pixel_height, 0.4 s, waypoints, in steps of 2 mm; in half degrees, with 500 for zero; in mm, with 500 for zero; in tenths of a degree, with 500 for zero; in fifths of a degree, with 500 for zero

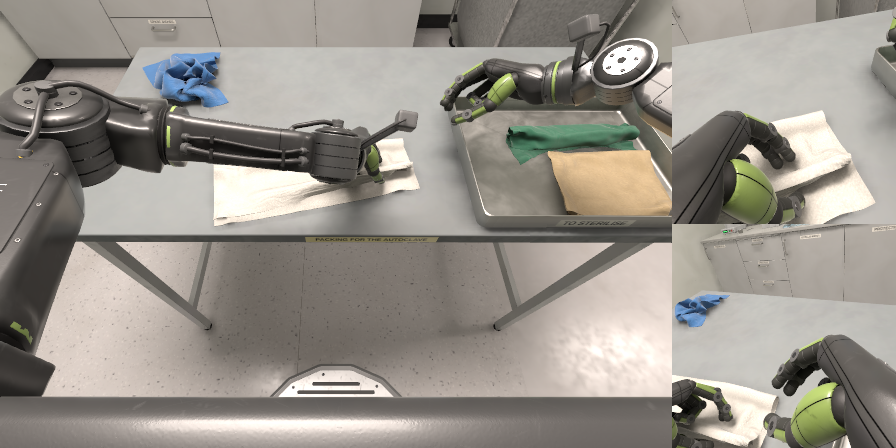R 206 378 469, -73 67 -14, -20 -1 98, 25, tips 15 27 125, 23 67 126, 6 67 125, -10 40 66, -21 39 60. L 78 481 425, 46 88 9, 20 0 -98, 32, tips 15 -24 124, 24 -70 125, 6 -71 125, -10 -40 66, -22 -39 60. Base. Head 0 58. Camera 1325, 0 85 53, 100 0 0

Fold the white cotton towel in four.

R453109473500500500501t500500500i500499500m500500500r500501500l499500500 L376168422500500500488t500494500i500508500m500506500r500500499l500500500 B500500500 E500500
